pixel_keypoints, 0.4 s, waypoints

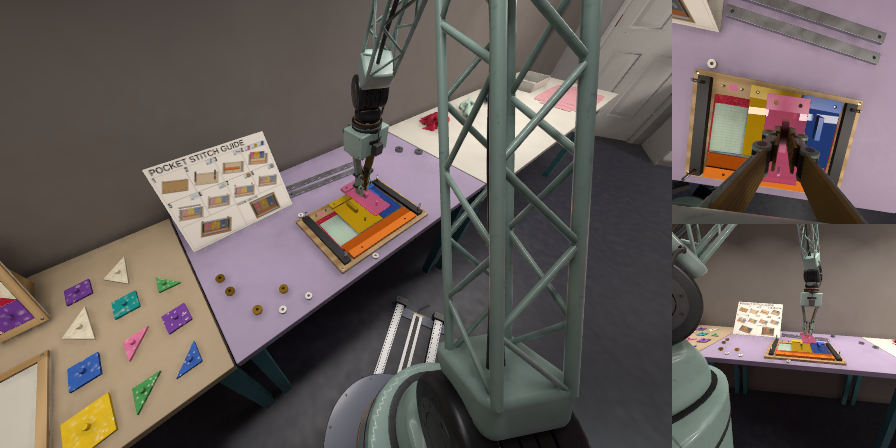R 97 -134 914, 2 67 75, 76 -50 42, 13. Base. Head -13 48. Camera 705, 0 -67 -74

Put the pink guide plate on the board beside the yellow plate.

R498429465496471470500467465
